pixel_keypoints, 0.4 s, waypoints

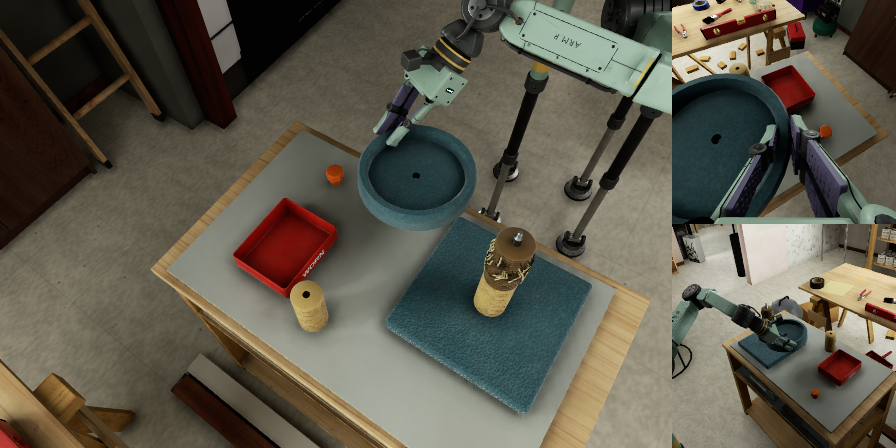R 99 -162 890, -54 68 49, -44 -73 53, 16. Camera 922, -8 -53 -85

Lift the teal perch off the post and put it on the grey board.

R576339650541409650537399640
